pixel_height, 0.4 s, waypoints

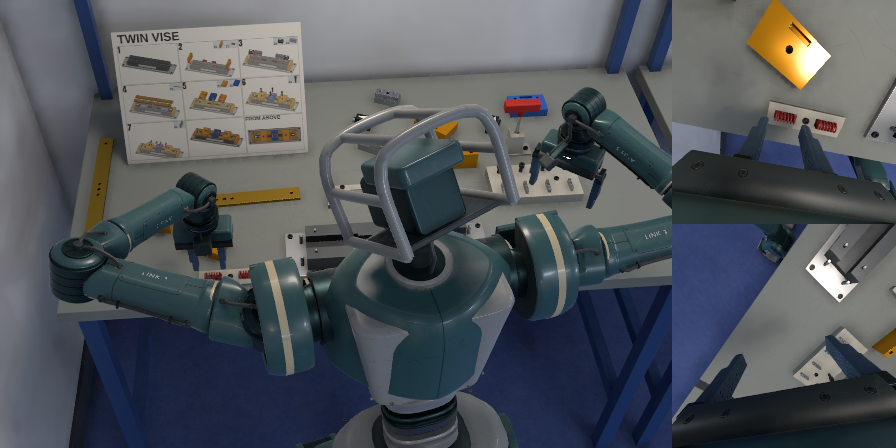R 439 1231 1164, 0 100 -1, -84 1 55, 110. L -264 1352 1078, 0 100 0, 100 0 7, 43. Base. Camera 1409, 0 75 66, 100 1 0

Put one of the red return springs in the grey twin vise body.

R561188178 L212271028501500500500 B500500500
